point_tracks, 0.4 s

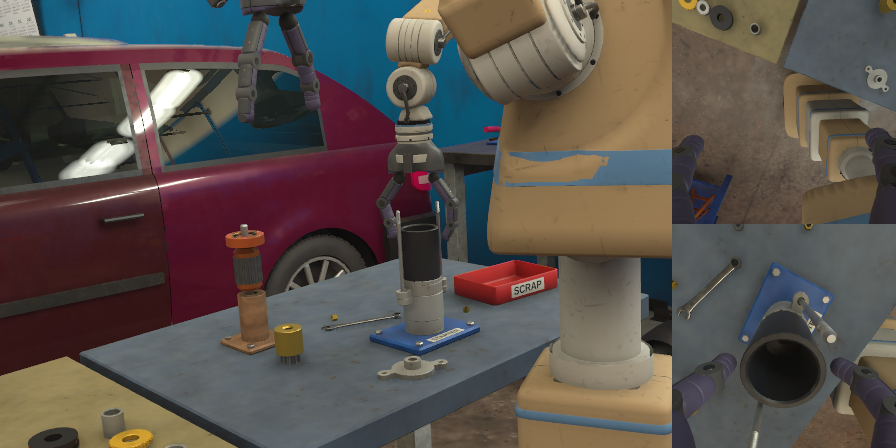R 137 12 1370, 7 98 19, 91 2 -41, 76, tips 0 -47 146, 0 46 147. L -60 -132 914, 7 98 19, 43 -21 88, 126, tips 0 75 146, 0 -74 147. Base. Camera 470, -7 -98 -19
0: (414.5, 157.7, 1.347)
1: (390.9, 229.7, 1.390)
2: (446.6, 230.9, 1.350)
3: (0.000, -0.047, 0.146)
4: (0.000, 0.046, 0.147)
10: (270.7, -10.5, 0.891)
11: (310.8, 97.6, 0.979)
12: (245.3, 108.1, 0.850)
13: (0.000, 0.075, 0.146)
14: (0.000, -0.074, 0.147)
base: (0.000, 0.000, 0.000)

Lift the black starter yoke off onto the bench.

0: (414.5, 157.7, 1.347)
1: (395.1, 229.8, 1.387)
2: (442.1, 230.8, 1.353)
3: (0.000, -0.038, 0.146)
4: (0.000, 0.038, 0.147)
10: (270.8, -10.6, 0.891)
11: (311.0, 97.6, 0.978)
12: (245.5, 107.9, 0.850)
